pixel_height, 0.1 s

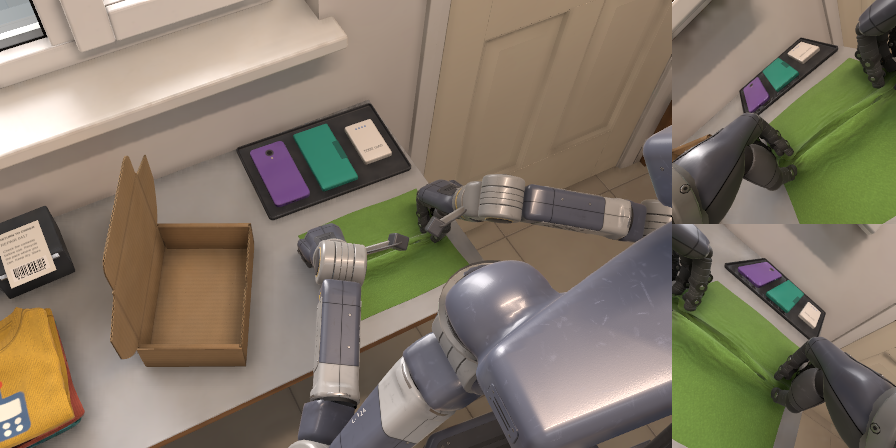R 169 1127 753, -6 100 -3, -53 -1 85, 15, tips 15 27 125, 21 52 126, 4 62 125, -12 56 122, -28 60 109. L -2 1127 672, 6 100 3, 31 1 -95, 17, tips 15 -26 125, 21 -53 126, 4 -62 125, -12 -57 122, -28 -61 109. Base. Camera 1142, 0 83 56, 100 0 0

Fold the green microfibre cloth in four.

R428228012500500500488t500508499i500494498m500497500r500494500l500495500 L334266012500500500489t500493500i500506498m500505500r500505500l500506500
